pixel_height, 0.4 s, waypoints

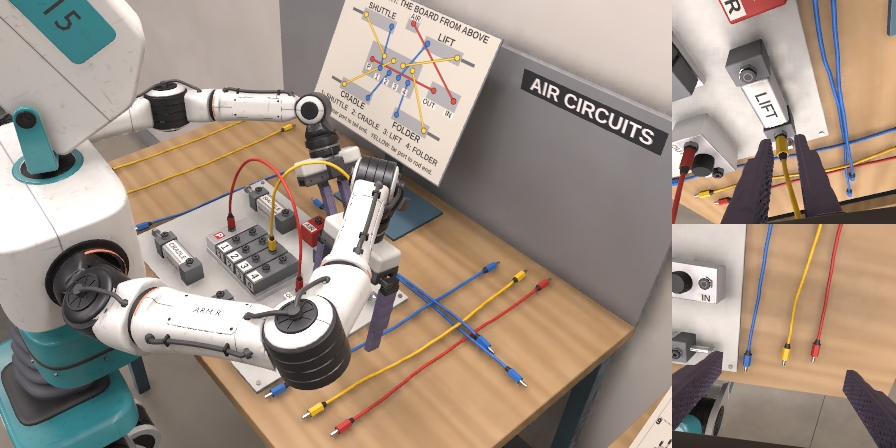R 16 821 750, -16 98 -13, 63 0 -78, 128. L 24 888 1040, 26 85 -45, 88 -1 47, 23. Base. Camera 1000, 0 64 77, 100 0 0

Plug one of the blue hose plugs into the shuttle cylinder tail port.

R344316179 L321188126545513515504 B500500500
